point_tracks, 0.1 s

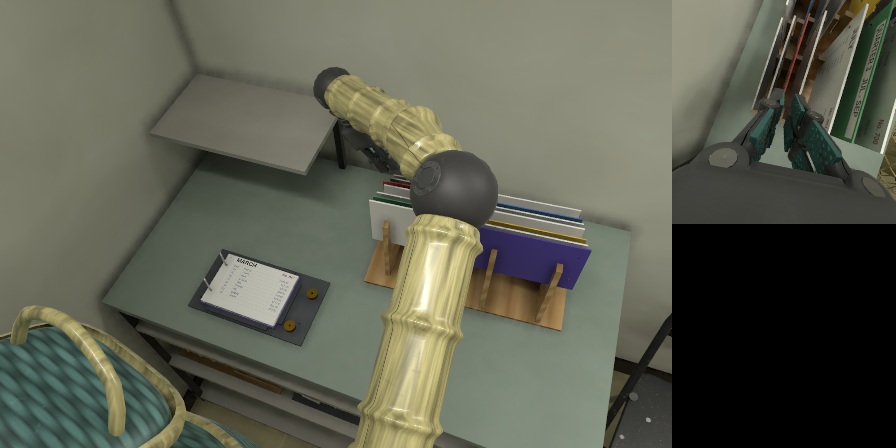R 122 -145 1257, 54 58 61, -28 81 -52, 12. Base. Camera 1213, -11 -58 -80
0: (360.9, 124.7, 1.183)
1: (389.1, 155.2, 1.265)
2: (385.9, 165.5, 1.248)
base: (0.000, 0.000, 0.000)

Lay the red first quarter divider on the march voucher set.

0: (364.8, 128.4, 1.202)
1: (394.8, 159.3, 1.276)
2: (391.1, 169.3, 1.260)
